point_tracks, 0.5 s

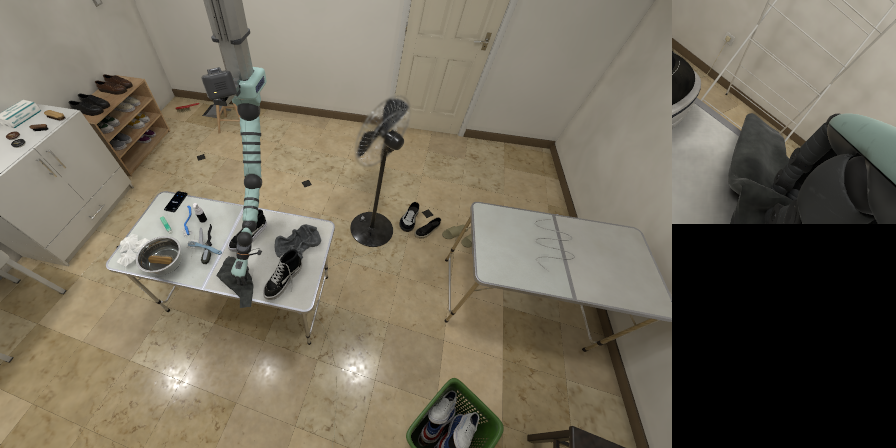R -489 310 1682, -5 75 66, -18 64 -74, 4, tips 15 36 125, 21 55 126, 5 56 125, -12 43 56, -28 40 51. Base. Camera 1563, 1 -60 -80
0: (240.3, 266.1, 1.603)
1: (244.5, 279.1, 1.690)
2: (242.8, 282.6, 1.673)
3: (0.015, 0.036, 0.125)
4: (0.021, 0.055, 0.126)
5: (0.005, 0.056, 0.125)
6: (-0.012, 0.043, 0.056)
7: (-0.028, 0.040, 0.051)
base: (0.000, 0.000, 0.000)

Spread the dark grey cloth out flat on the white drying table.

0: (242.1, 263.1, 1.613)
1: (246.1, 276.5, 1.700)
2: (244.6, 279.4, 1.685)
3: (0.019, 0.072, 0.106)
4: (0.019, 0.035, 0.117)
5: (0.005, 0.040, 0.116)
6: (-0.012, 0.042, 0.056)
7: (-0.027, 0.040, 0.051)
